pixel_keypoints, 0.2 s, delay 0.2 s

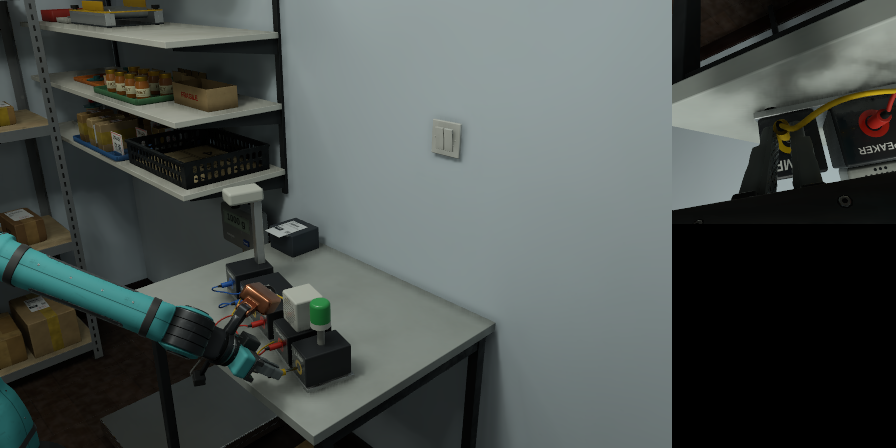R -129 307 1256, 67 47 58, -49 -32 81, 13. Base. Camera 816, -2 -92 -38

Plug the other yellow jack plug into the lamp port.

R405683509450716512446709504 B500500500
